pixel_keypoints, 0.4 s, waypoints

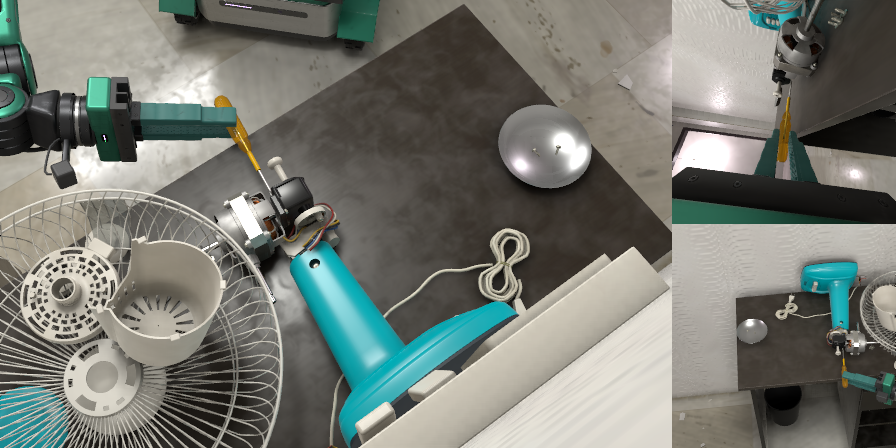R -141 -131 977, 99 -1 16, -14 41 90, 17. Camera 901, 0 -35 -94

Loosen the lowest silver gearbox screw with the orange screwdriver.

R298347500393341504393357496
